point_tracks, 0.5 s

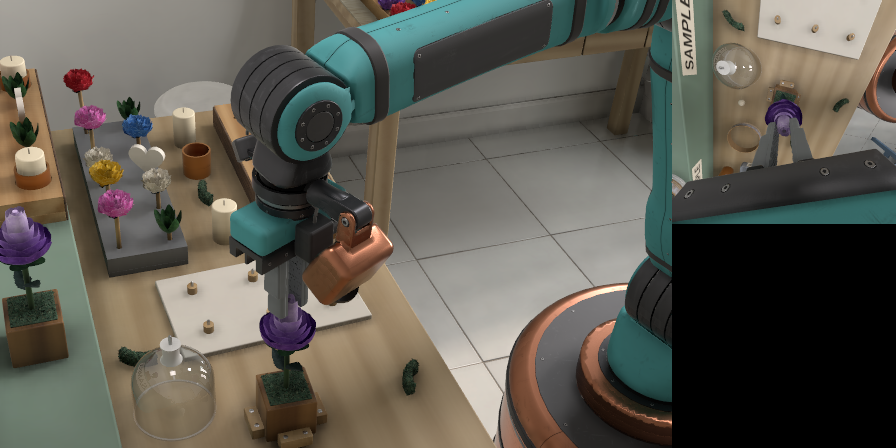R -48 75 1011, -4 81 59, 70 -40 59, 17. Camera 835, 5 -81 -59
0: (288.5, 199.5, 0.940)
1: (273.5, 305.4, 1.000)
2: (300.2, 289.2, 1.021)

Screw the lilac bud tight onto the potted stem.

0: (289.4, 199.2, 0.940)
1: (278.1, 294.1, 1.013)
2: (296.0, 299.9, 1.007)
